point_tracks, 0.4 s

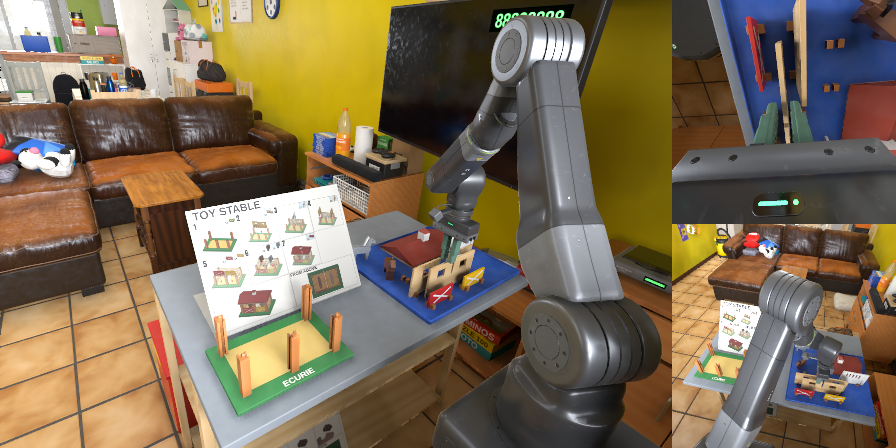R 311 90 1006, -6 90 44, -60 -38 71, 15. Base. Camera 1383, 6 -90 -44
0: (456.5, 216.2, 0.954)
1: (452.8, 258.4, 0.994)
2: (442.5, 252.8, 1.019)
base: (0.000, 0.000, 0.000)

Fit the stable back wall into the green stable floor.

0: (454.9, 224.7, 0.964)
1: (451.3, 266.1, 1.005)
2: (441.1, 260.2, 1.029)
